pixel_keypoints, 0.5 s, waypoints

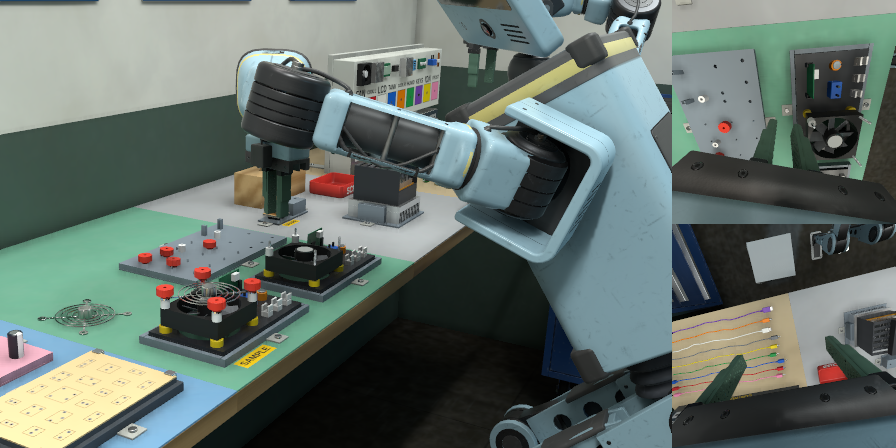R 329 -327 1853, -4 96 28, -46 23 -86, 110. L -101 -27 1390, -3 96 28, 71 22 -67, 21. Base. Camera 470, 4 -96 -28

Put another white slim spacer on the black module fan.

R648203500 L384384569388485566380476570
